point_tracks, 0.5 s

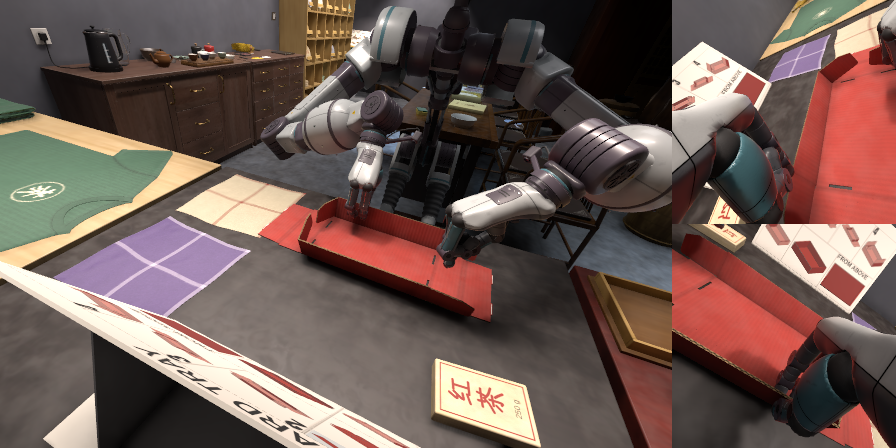R 65 -30 786, -10 82 57, -41 49 -77, 0, tips 21 44 152, 30 62 153, 5 62 153. L 210 66 543, -19 82 55, 97 6 24, 0, tips 31 -54 101, 26 -61 154, 8 -54 93. Base. Camera 1271, 10 -82 -56
0: (367.5, 168.4, 0.718)
1: (361.5, 209.4, 0.793)
2: (358.9, 213.0, 0.778)
3: (0.021, 0.044, 0.152)
4: (0.030, 0.062, 0.153)
5: (0.005, 0.062, 0.153)
10: (483.5, 202.4, 0.477)
11: (457.6, 260.0, 0.545)
12: (447.8, 259.7, 0.540)
13: (0.031, -0.054, 0.101)
14: (0.026, -0.061, 0.154)
15: (0.008, -0.054, 0.093)
base: (0.000, 0.000, 0.000)

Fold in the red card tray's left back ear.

0: (366.9, 169.6, 0.719)
1: (361.0, 210.4, 0.795)
2: (358.3, 214.0, 0.780)
3: (0.022, 0.062, 0.146)
4: (0.029, 0.053, 0.149)
5: (0.006, 0.054, 0.149)
10: (497.1, 238.7, 0.460)
11: (466.7, 294.0, 0.527)
12: (457.5, 294.6, 0.520)
13: (0.030, -0.055, 0.100)
14: (0.026, -0.060, 0.154)
